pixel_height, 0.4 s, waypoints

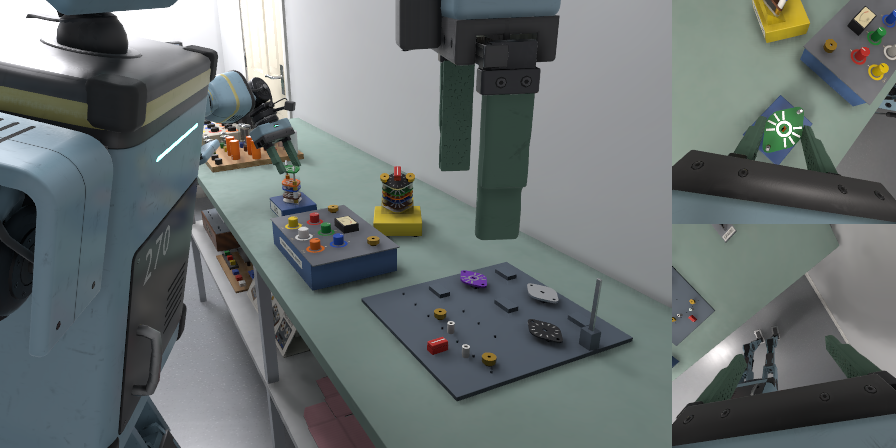R 78 106 326, 0 100 0, -2 0 -100, 110. L -142 413 1442, 41 86 -30, -60 0 -80, 49. Base. Camera 547, -2 37 93, 100 4 0

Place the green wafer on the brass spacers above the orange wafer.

R472178441 L289173113500500500510 B500500500
